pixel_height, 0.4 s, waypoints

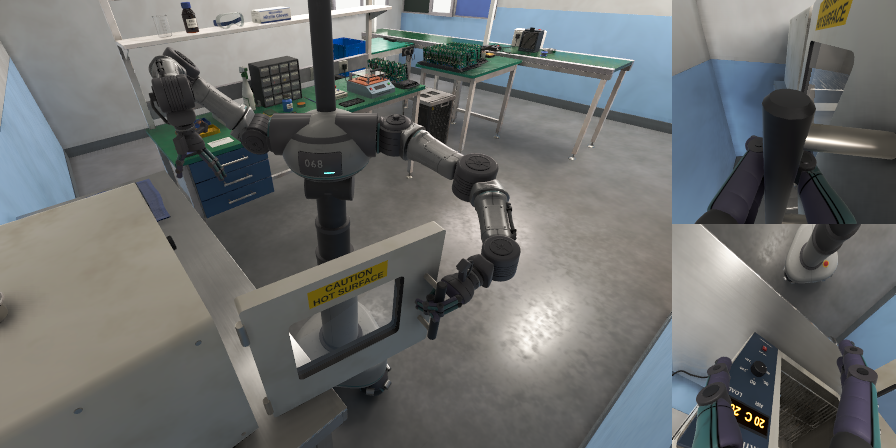R -311 351 656, 0 100 0, 99 0 -14, 83, tips 0 -50 96, 8 49 97, -8 49 97. L 120 463 359, -85 21 -48, -49 0 87, 0, tips 0 -21 82, 8 16 86, -8 16 86. Camera 641, -3 61 79, 100 5 0

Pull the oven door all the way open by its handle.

R200173290 L430323178499503501500t500493491i500505496m500508493
